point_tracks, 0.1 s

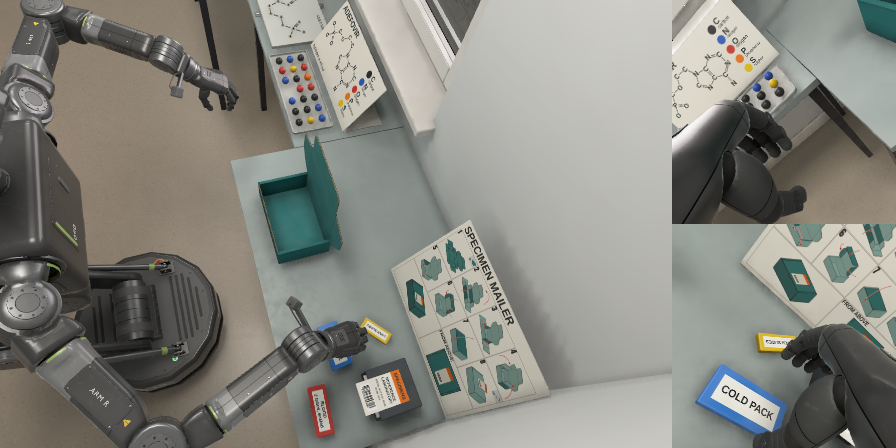R 4 287 1089, -10 41 90, 91 -32 25, 81, tips 15 -1 124, 21 95 125, 4 95 125, -13 95 122, -27 97 106. L -344 -348 1297, -9 41 91, -98 11 -15, 40, tips 15 -20 124, 21 -74 125, 4 -75 125, -13 -75 121, -27 -77 109. Base. Camera 1200, 10 -42 -90
0: (342.4, 328.9, 0.980)
1: (317.9, 346.3, 1.076)
2: (355.1, 330.6, 1.102)
3: (0.015, -0.001, 0.124)
4: (0.021, 0.095, 0.125)
5: (0.004, 0.095, 0.125)
6: (-0.013, 0.095, 0.122)
7: (-0.027, 0.097, 0.106)
10: (212.3, 76.7, 1.189)
11: (208.5, 106.3, 1.293)
12: (229.1, 104.9, 1.302)
13: (0.015, -0.020, 0.124)
14: (0.021, -0.074, 0.125)
15: (0.004, -0.075, 0.125)
16: (-0.013, -0.075, 0.121)
17: (-0.027, -0.077, 0.109)
base: (0.000, 0.000, 0.000)

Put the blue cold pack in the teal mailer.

0: (341.6, 329.9, 0.991)
1: (317.6, 347.0, 1.087)
2: (354.4, 331.5, 1.112)
4: (0.021, 0.094, 0.125)
10: (212.2, 76.7, 1.189)
11: (208.4, 106.3, 1.293)
12: (229.0, 104.9, 1.302)
13: (0.015, -0.019, 0.124)
15: (0.004, -0.074, 0.125)
